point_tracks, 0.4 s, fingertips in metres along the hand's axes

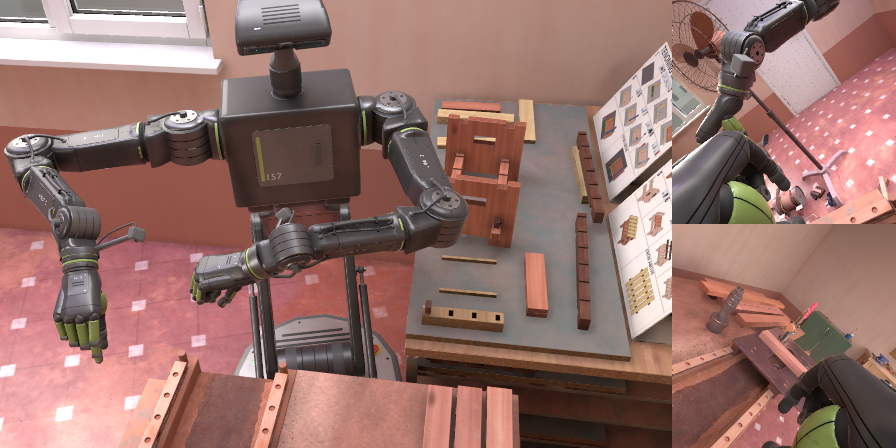R -409 217 1206, 10 93 36, 14 34 -93, 17, tips 15 25 125, 15 69 126, 7 44 75, -10 40 66, -22 39 59. L -230 136 1274, -29 70 65, 95 28 13, 15, tips 15 -26 124, 15 -67 125, 6 -43 74, -10 -40 66, -22 -39 60. Base. Camera 1972, -4 -76 -65
0: (83.6, 285.9, 1.163)
1: (101.2, 342.5, 1.223)
2: (97.6, 353.3, 1.189)
3 thumb: (0.015, 0.025, 0.125)
4 index: (0.015, 0.069, 0.126)
5 middle: (0.007, 0.044, 0.075)
6 ring: (-0.010, 0.040, 0.066)
7 little: (-0.022, 0.039, 0.059)
10: (222.2, 252.8, 1.196)
11: (219.1, 299.4, 1.277)
12: (200.6, 294.5, 1.272)
13 thumb: (0.015, -0.026, 0.124)
14 index: (0.015, -0.067, 0.125)
15 middle: (0.006, -0.043, 0.074)
16 ring: (-0.010, -0.040, 0.066)
17 little: (-0.022, -0.039, 0.060)
base: (0.000, 0.000, 0.000)

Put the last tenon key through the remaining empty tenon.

4 index: (0.014, 0.070, 0.125)
7 little: (-0.021, 0.039, 0.060)
10: (227.7, 252.0, 1.200)
11: (224.6, 298.3, 1.281)
12: (206.1, 293.4, 1.276)
14 index: (0.014, -0.068, 0.125)
17 little: (-0.021, -0.039, 0.060)
